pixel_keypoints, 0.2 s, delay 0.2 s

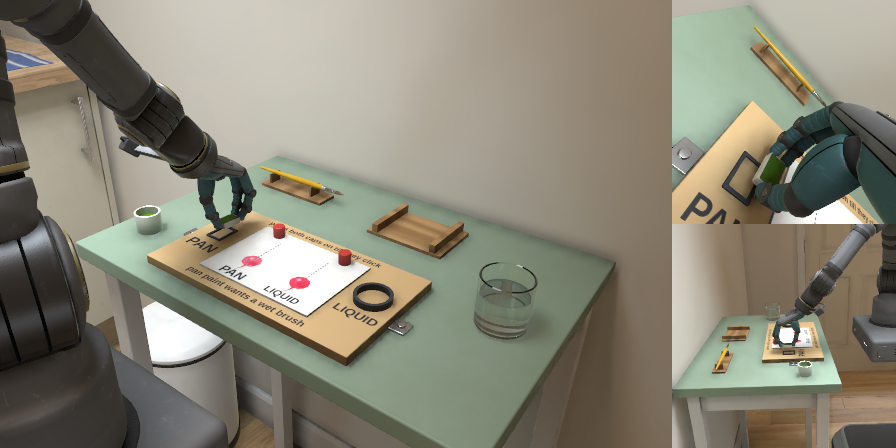R -159 -12 870, 1 87 50, 65 -39 66, 25, tips 12 20 104, 20 58 105, 5 58 105. Base. Camera 1248, 1 -88 -47

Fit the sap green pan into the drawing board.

R375379506377498511392486501t501511497i499494499m500494498 B500500500
